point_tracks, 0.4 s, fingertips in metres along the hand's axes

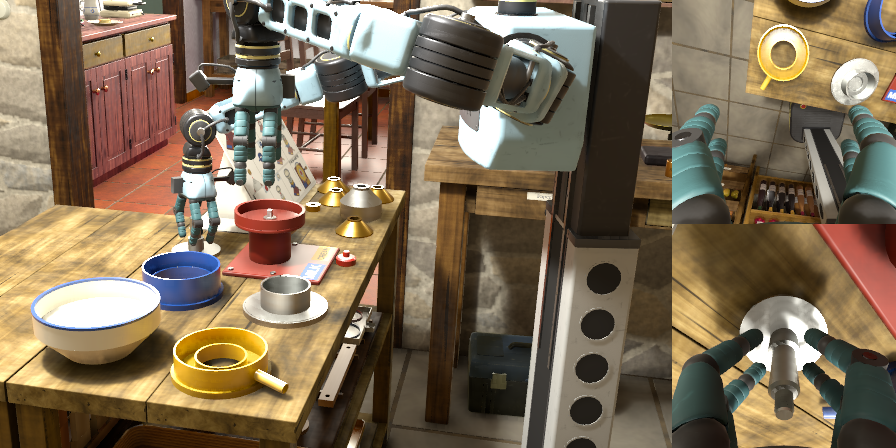R -287 20 1722, -7 95 30, 54 28 -79, 36, tips 19 -26 131, 19 26 131, -19 26 131, -19 -26 131. L -106 -84 1160, -2 94 33, 0 -33 94, 112, tips 19 66 131, 19 -66 131, -19 -66 131, -19 66 131. Base. Camera 631, 2 -94 -33
0: (196.1, 176.0, 1.687)
1: (189.7, 228.9, 1.744)
2: (200.8, 236.8, 1.700)
3 thumb: (0.019, -0.026, 0.131)
4 index: (0.019, 0.026, 0.131)
5 middle: (-0.019, 0.026, 0.131)
6 ring: (-0.019, -0.026, 0.131)
10: (257.2, 74.8, 1.121)
11: (262.2, 150.1, 1.222)
12: (253.5, 175.0, 1.098)
13 thumb: (0.019, 0.066, 0.131)
14 index: (0.019, -0.066, 0.131)
15 middle: (-0.019, -0.066, 0.131)
16 ring: (-0.019, 0.066, 0.131)
base: (0.000, 0.000, 0.000)

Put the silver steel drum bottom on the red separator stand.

0: (196.8, 178.8, 1.689)
1: (190.9, 231.9, 1.744)
2: (200.5, 238.9, 1.706)
3 thumb: (0.019, -0.020, 0.131)
4 index: (0.019, 0.020, 0.131)
5 middle: (-0.019, 0.021, 0.131)
6 ring: (-0.019, -0.020, 0.131)
